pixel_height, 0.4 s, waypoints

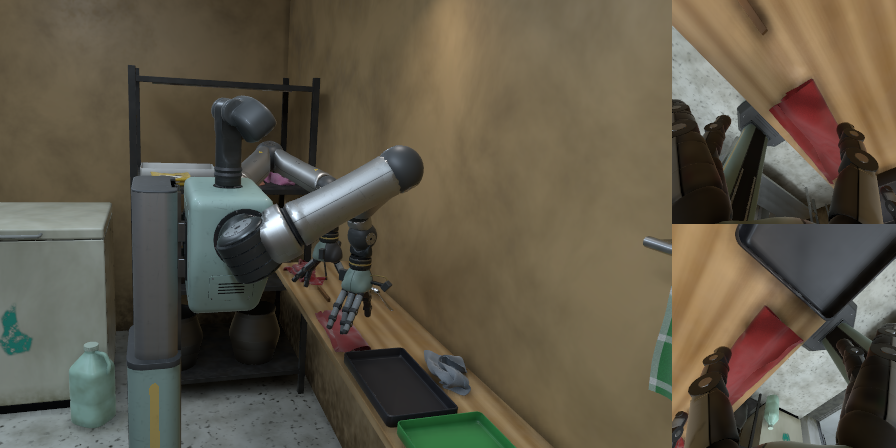R 90 596 1436, 0 100 0, -49 -1 -87, 126, tips 0 -73 146, 23 101 131, 0 70 147, -23 102 130. L 7 598 1693, 1 100 -1, 91 -1 -42, 126, tips 0 73 146, 23 -102 130, 0 -70 148, -23 -102 130. Base. Camera 691, 1 23 97, 100 -6 0

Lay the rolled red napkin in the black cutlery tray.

R355320089500516500489t500506499i500502499m500493499r500501499 L327287088500483502491t500495499i500499499m500504499r500499498 B500500500
